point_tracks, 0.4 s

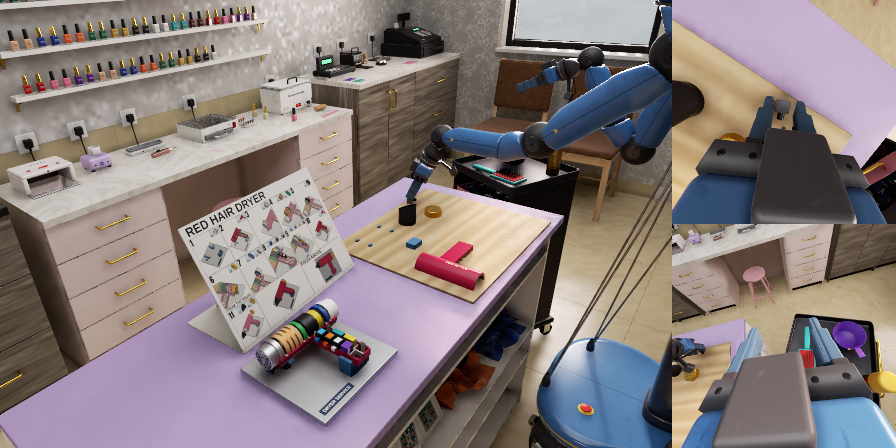R 666 -484 1722, -61 16 77, 70 -35 62, 68. L 258 -105 1679, -36 77 53, 31 -44 84, 31. Base. Camera 730, -4 -89 -46
0: (558.3, 71.2, 1.629)
1: (519.4, 87.0, 1.695)
2: (530.9, 82.6, 1.750)
10: (426.8, 162.8, 1.615)
11: (412.1, 189.3, 1.700)
12: (409.5, 195.1, 1.657)
base: (0.000, 0.000, 0.000)

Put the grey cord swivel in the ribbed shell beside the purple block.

0: (558.3, 71.2, 1.629)
1: (519.4, 87.0, 1.695)
2: (530.9, 82.6, 1.749)
10: (426.4, 163.1, 1.615)
11: (410.9, 191.3, 1.687)
12: (409.8, 193.6, 1.670)
